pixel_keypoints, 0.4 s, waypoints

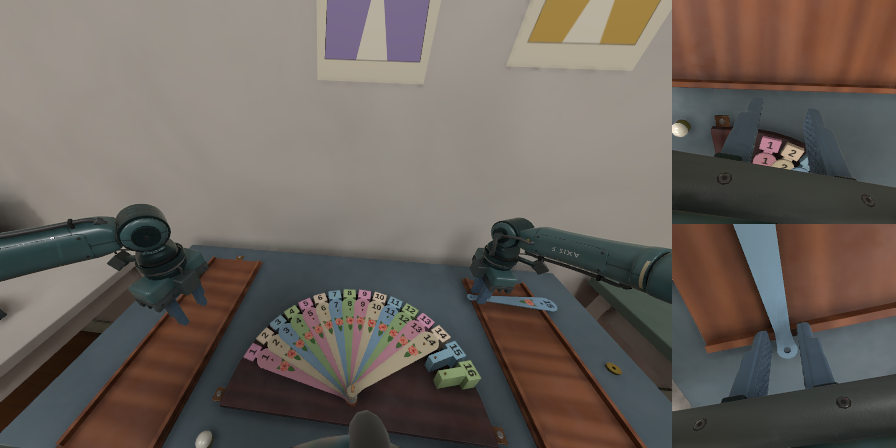R 390 192 612, 0 83 56, -11 56 -82, 25. L -302 178 469, 0 83 56, 31 -53 79, 38. Base. Camera 535, 0 -83 -56

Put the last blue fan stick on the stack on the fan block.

R657558506637594511644617500 L332564500 B500500500
